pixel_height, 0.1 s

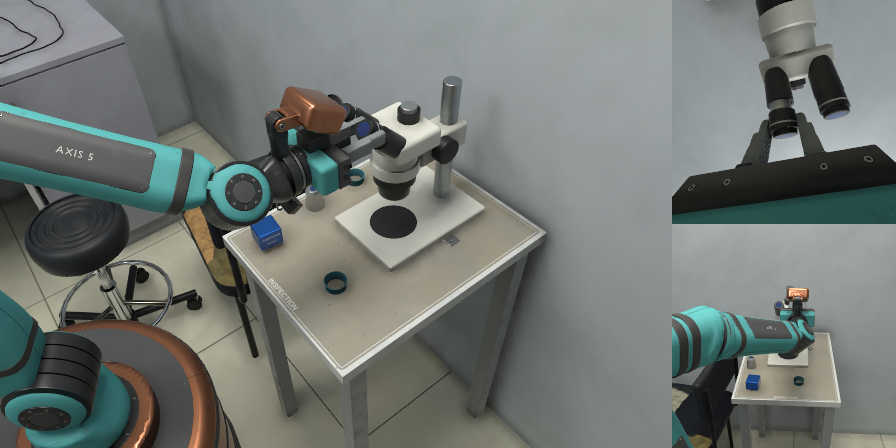R 19 494 679, 80 1 60, -60 0 80, 35. Camera 777, -4 71 70, 100 5 0

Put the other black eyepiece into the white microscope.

R369133278500500500488
